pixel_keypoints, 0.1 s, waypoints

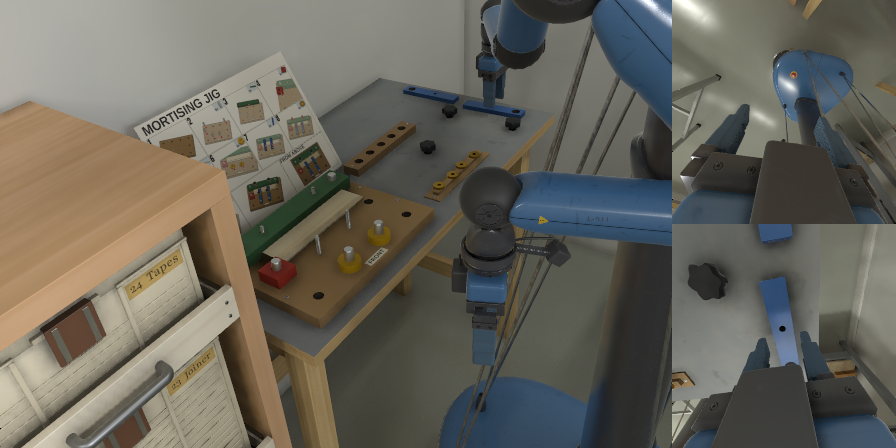R 412 -329 1679, 11 81 58, 58 -53 62, 46. L 211 148 909, 11 81 58, 23 -59 77, 94. Base. Camera 1596, -11 -81 -58

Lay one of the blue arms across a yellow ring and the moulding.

R657249502650322502661307502 L650557500 B500500500
